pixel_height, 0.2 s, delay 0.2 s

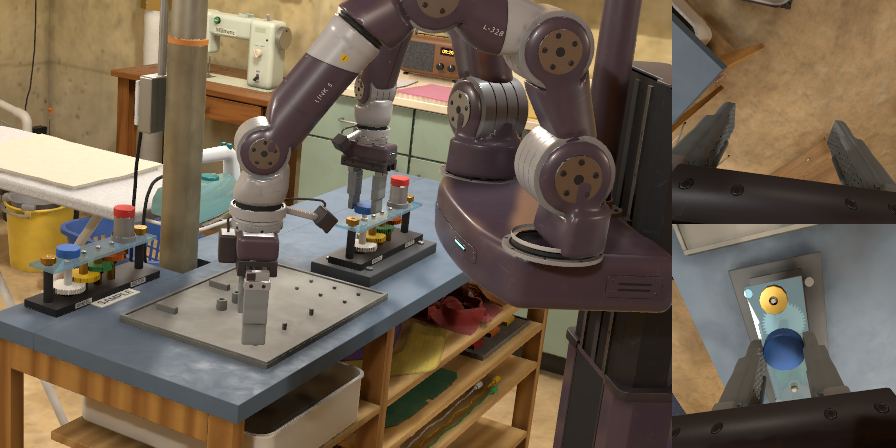R 104 578 2068, 1 100 -1, -86 1 51, 39. L -64 532 1323, 0 100 0, 13 0 -99, 94. Base. Camera 712, 2 29 96, 100 -8 0

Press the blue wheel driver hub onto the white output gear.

R364208125500500500490 L250318180500500500500 B500500500
